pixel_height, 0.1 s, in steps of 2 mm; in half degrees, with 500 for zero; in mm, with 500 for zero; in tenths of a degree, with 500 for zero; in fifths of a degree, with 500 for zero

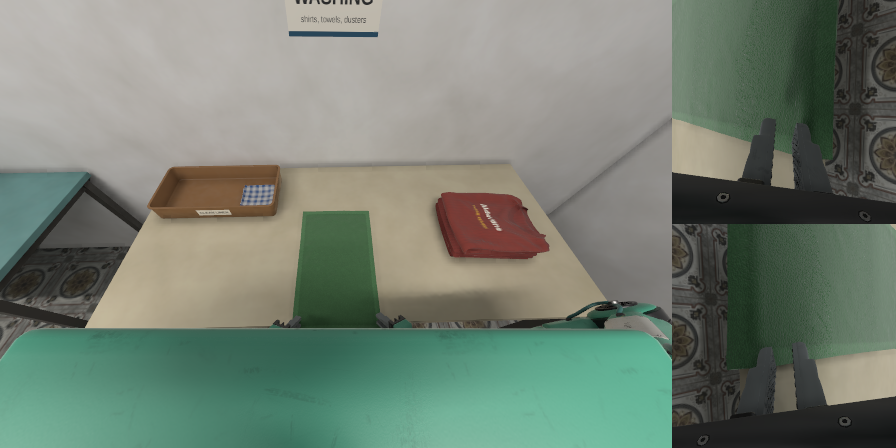R 145 772 161, -43 62 65, -14 -76 64, 15. L -126 771 151, 37 63 68, -10 76 -65, 15. Base. Head 0 55. Camera 1606, 0 82 57, 100 0 0

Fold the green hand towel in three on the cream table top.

R383327418515500500500 L293332417515500500500 B500500500
